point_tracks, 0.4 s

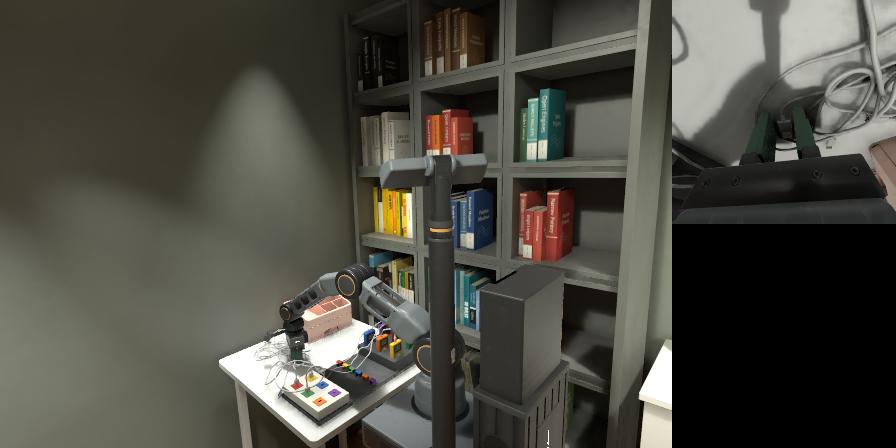R -148 503 1441, 7 98 18, -29 -16 94, 25. Base. Camera 762, -6 -98 -18
0: (292.8, 326.7, 1.419)
1: (296.9, 359.2, 1.420)
2: (294.6, 353.5, 1.462)
base: (0.000, 0.000, 0.000)

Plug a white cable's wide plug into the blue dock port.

0: (293.1, 326.2, 1.419)
1: (296.8, 358.5, 1.421)
2: (294.6, 353.2, 1.460)
